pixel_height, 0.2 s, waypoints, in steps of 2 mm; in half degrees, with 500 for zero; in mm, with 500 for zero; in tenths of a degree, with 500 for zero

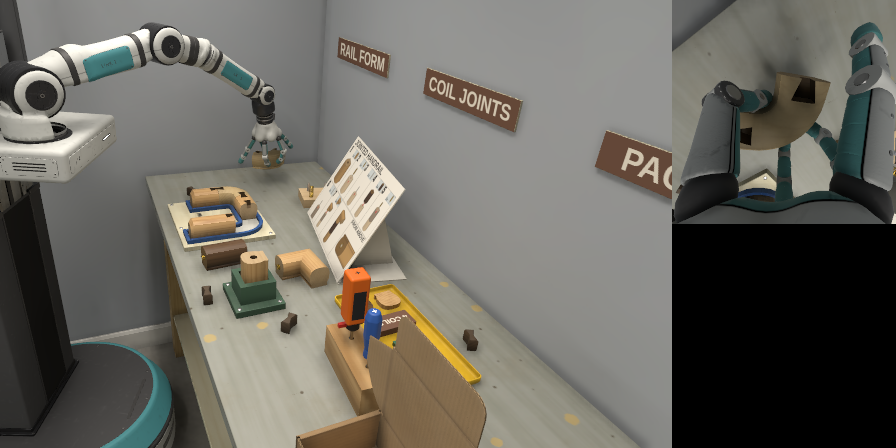R -194 648 1783, 10 98 20, 51 12 -85, 52, tips 0 -35 146, 99 -32 140, 19 27 146, -19 27 146, -100 -33 140. Base. Camera 1520, 3 45 89, 100 -7 0

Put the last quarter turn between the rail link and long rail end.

R270156446502485495485t500521490i493502504m489482492r512482491l500500501 B500500500
